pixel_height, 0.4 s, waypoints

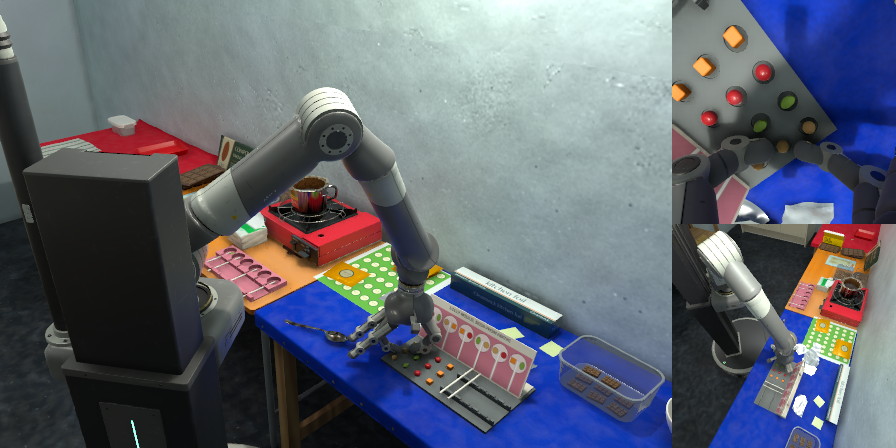R 156 906 1080, -4 100 0, -100 -4 2, 21, tips 0 -24 158, 30 124 157, 0 21 161, -30 125 157. Base. Camera 917, 0 46 89, 100 1 0

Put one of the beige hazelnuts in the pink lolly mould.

R403350011500500500485t500506500i500500500m500491499r500501500 B500500500
